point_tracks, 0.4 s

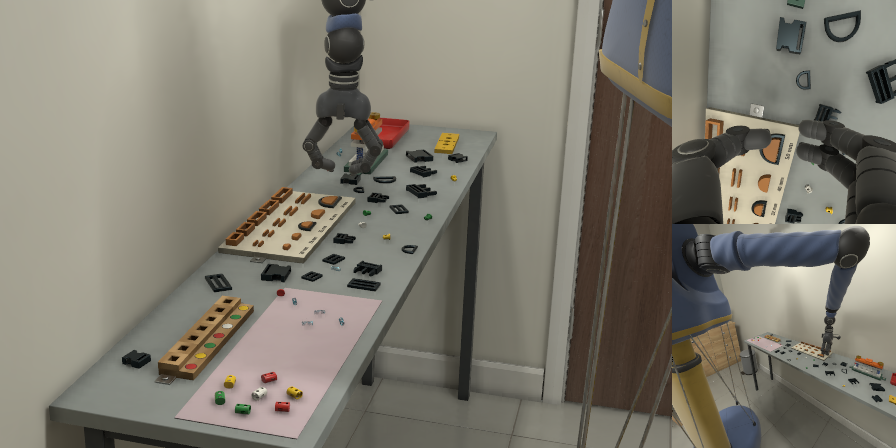R 13 -111 2176, -1 93 36, 99 6 -13, 30, tips 0 -26 159, 15 26 160, -15 26 160. Base. Camera 722, 1 -94 -35
0: (342.2, 113.3, 2.133)
1: (329.3, 168.8, 2.180)
2: (353.2, 170.2, 2.173)
3: (0.000, -0.026, 0.159)
4: (0.015, 0.026, 0.160)
5: (-0.015, 0.026, 0.160)
base: (0.000, 0.000, 0.000)

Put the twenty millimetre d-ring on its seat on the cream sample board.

0: (357.1, 111.5, 2.196)
1: (346.1, 166.4, 2.238)
2: (367.4, 166.2, 2.239)
4: (0.015, 0.023, 0.160)
5: (-0.015, 0.023, 0.160)
base: (0.000, 0.000, 0.001)
